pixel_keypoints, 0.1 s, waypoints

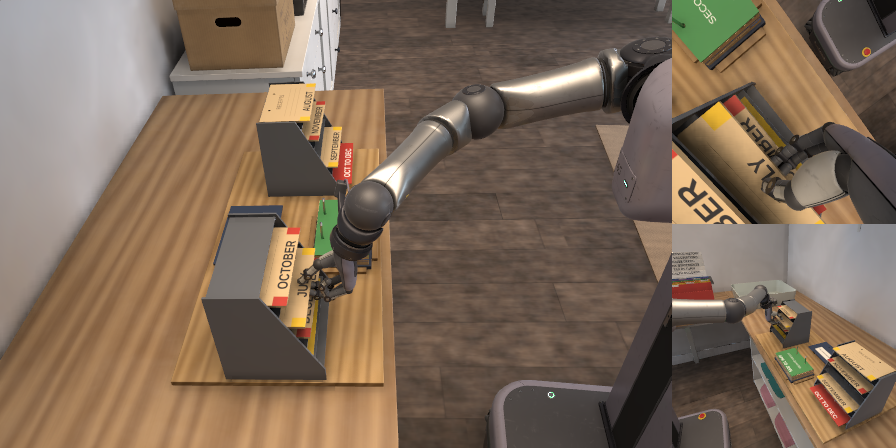R -46 100 928, -83 40 38, 55 66 51, 10, tips 12 28 104, 20 50 106, 5 50 105, -9 34 55. Base. Camera 1561, -6 -77 -64

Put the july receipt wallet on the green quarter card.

R533549501467581502476595499t500500500i500500499m499499500r500500500 B501500500
